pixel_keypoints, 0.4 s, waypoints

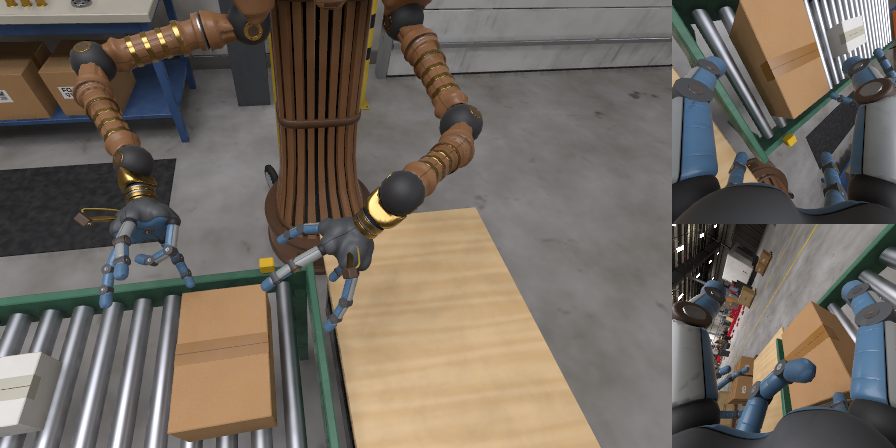R -359 114 705, 35 89 -31, 9 29 95, 195, tips 0 -110 179, 110 0 179, 0 140 161, 26 0 114. L -65 120 757, -66 63 41, -56 -6 -82, 195, tips 0 110 179, 110 0 179, 0 -110 179, -110 0 179. Camera 958, 5 -60 -79

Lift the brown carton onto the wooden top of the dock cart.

R287555474288583473327650439t500500500i500500500m500499501r500500500 L476577490402638440459618479
